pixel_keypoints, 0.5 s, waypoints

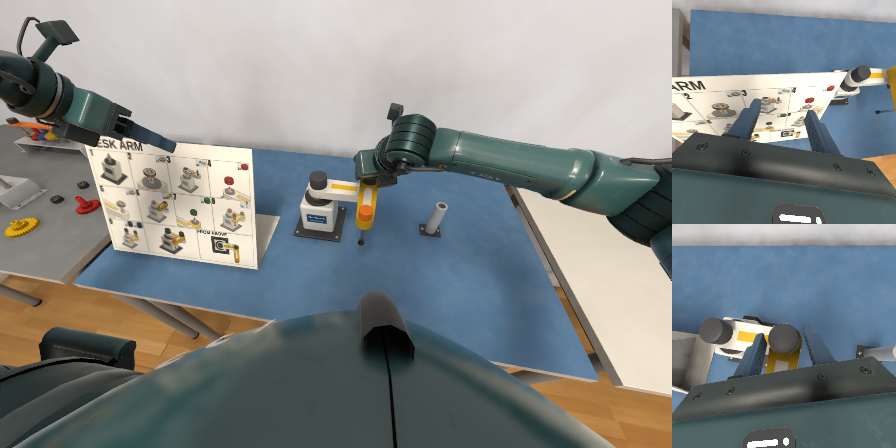R 83 -120 536, -12 0 99, 98 -13 12, 51. L -335 -153 412, 26 9 96, 91 32 -28, 61. Base. Head 9 49. Camera 528, 0 -65 -76

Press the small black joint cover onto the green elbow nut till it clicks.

R555379437519409450552404453 L225314501 B500500500
